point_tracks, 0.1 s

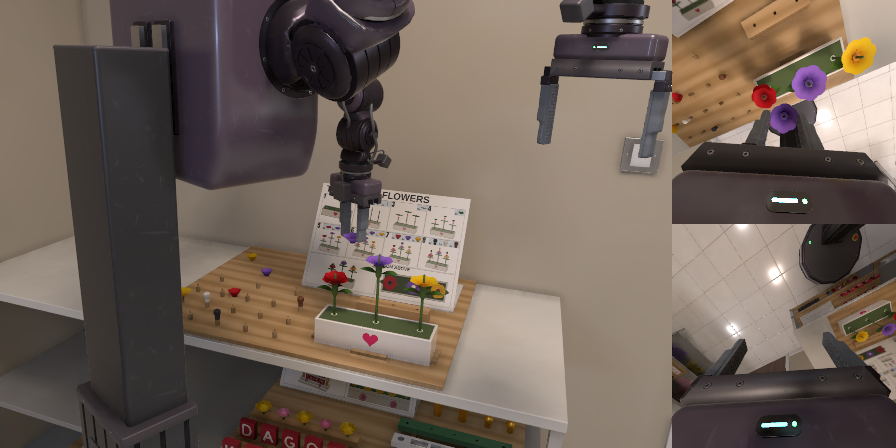R 311 -101 658, -3 96 29, -70 -23 68, 110. L 36 19 1139, -3 95 30, 64 25 -73, 39. Base. Camera 622, 3 -96 -29
0: (609.6, 34.6, 0.623)
1: (650.5, 146.5, 0.614)
2: (540.6, 133.0, 0.702)
10: (354.5, 176.1, 1.103)
11: (361.8, 235.8, 1.117)
12: (343.1, 228.6, 1.160)
base: (0.000, 0.000, 0.000)

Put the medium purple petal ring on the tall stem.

0: (609.3, 34.1, 0.624)
1: (650.3, 145.9, 0.614)
2: (540.5, 132.6, 0.702)
10: (371.2, 170.5, 1.092)
11: (378.2, 230.9, 1.107)
12: (358.8, 223.8, 1.149)
